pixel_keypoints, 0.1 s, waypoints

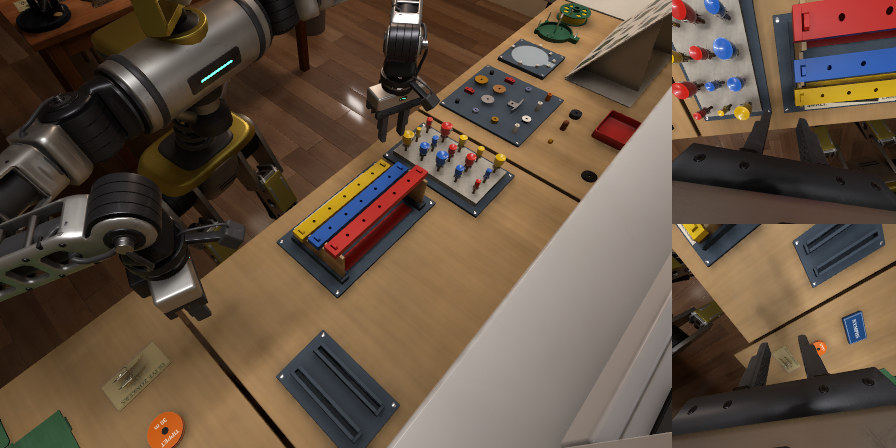R -198 104 542, 2 55 83, 47 73 -50, 40. L 123 -203 848, 2 56 83, -90 37 -23, 36. Base. Camera 1527, -2 -56 -83

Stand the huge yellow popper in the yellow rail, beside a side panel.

R327548501355583501367635501 L574282532557358526575342532 B500500500
